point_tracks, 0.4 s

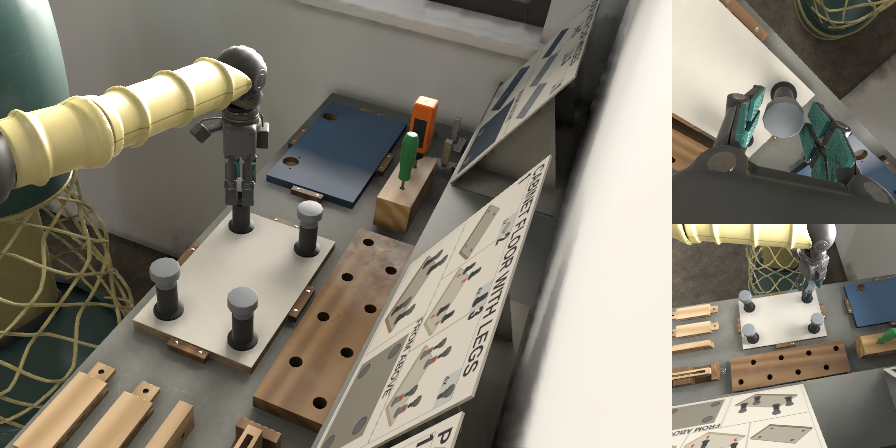R -176 -71 1291, -8 77 64, -4 -64 77, 57. Camera 894, 9 -77 -63
0: (239.7, 129.4, 1.215)
1: (238.6, 197.6, 1.262)
2: (241.2, 172.5, 1.321)

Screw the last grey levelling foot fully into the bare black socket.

0: (240.2, 128.5, 1.215)
1: (255.3, 193.2, 1.273)
2: (225.8, 175.2, 1.308)
